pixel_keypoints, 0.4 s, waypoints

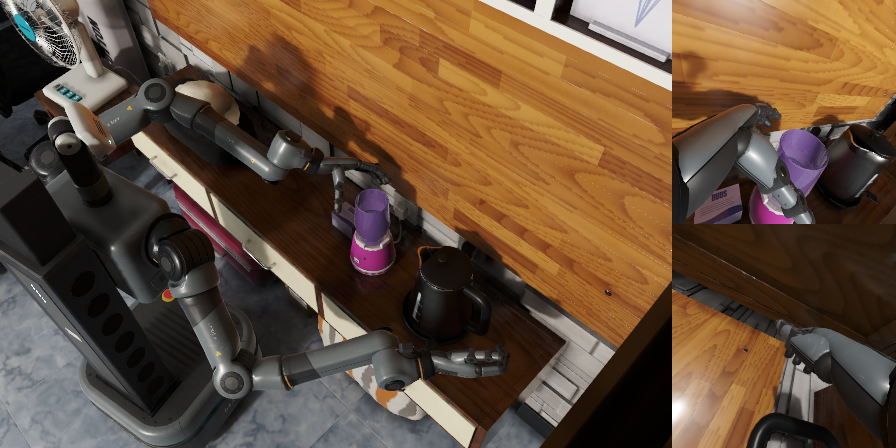R 323 232 1283, 68 -69 26, 72 59 -36, 0, tips 67 95 79, 27 81 104, 6 85 111, -16 79 105. L 68 -68 1490, 50 86 8, -81 50 -31, 96, tips 17 29 114, 31 -120 114, 6 -121 116, -19 -121 112. Camera 1371, -5 -61 -79

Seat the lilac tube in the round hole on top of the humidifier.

R615726500647658500655667500t500500500i500500500m500500500r500500501 L488363490493444490532411490t500500500i500500500m500500500r500500500
